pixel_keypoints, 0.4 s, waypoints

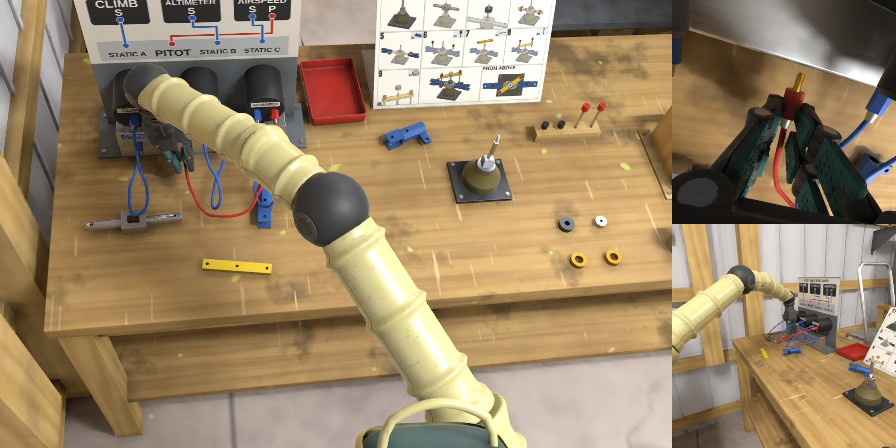R -324 -138 1564, 10 50 86, 99 -16 -2, 15. Camera 1354, 9 -51 -85

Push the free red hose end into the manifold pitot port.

R328345505341398504350396505
